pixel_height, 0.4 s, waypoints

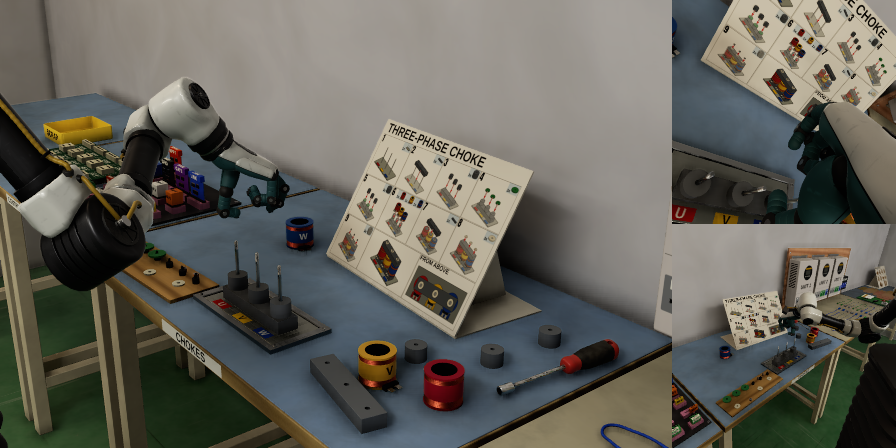R -139 495 1343, 2 100 -2, 92 -1 39, 27, tips 16 18 106, 16 76 108, 6 44 74, -10 41 66, -21 40 60. Base. Camera 663, 0 35 94, 100 1 0

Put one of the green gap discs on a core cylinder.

R252216168500500500501t500500500i500499500m500500500r500500499l499500499 B494492519
